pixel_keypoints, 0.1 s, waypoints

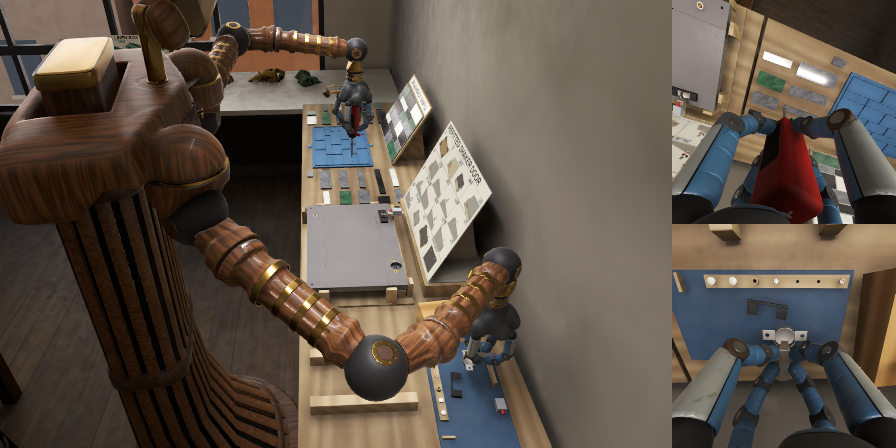R 364 323 1294, 1 82 57, 70 -41 58, 20, tips 0 -20 177, 20 3 177, 3 19 176, -19 -3 176. L 64 -366 1957, -1 82 57, -93 -23 30, 35, tips 0 29 176, 27 -2 176, -1 -25 176, -27 1 176. Base. Camera 1097, -1 -82 -57

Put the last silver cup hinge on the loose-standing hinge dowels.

R646628507635684511641676504t500508496i485489491m492489494r511510494 L517308500511352499521354501t499479488i469498481m500533478r535497477 B500500500
